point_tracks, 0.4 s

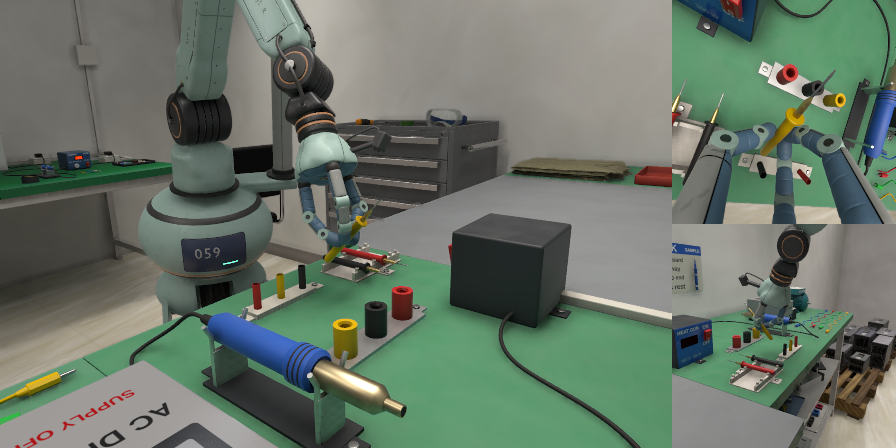R 9 17 659, 23 96 -19, -73 4 -68, 6, tips 0 -18 147, 6 3 145, -6 4 146. Base. Camera 288, -3 -97 -26
0: (322.1, 156.6, 0.681)
1: (347.6, 234.7, 0.668)
2: (334.4, 235.7, 0.650)
3: (0.000, -0.018, 0.147)
4: (0.006, 0.003, 0.145)
5: (-0.006, 0.004, 0.146)
base: (0.000, 0.000, 0.000)

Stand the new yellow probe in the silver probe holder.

0: (283.0, 165.6, 0.629)
1: (326.8, 239.7, 0.595)
2: (314.9, 241.9, 0.581)
3: (0.000, -0.004, 0.140)
4: (-0.004, -0.007, 0.137)
5: (0.006, -0.006, 0.137)
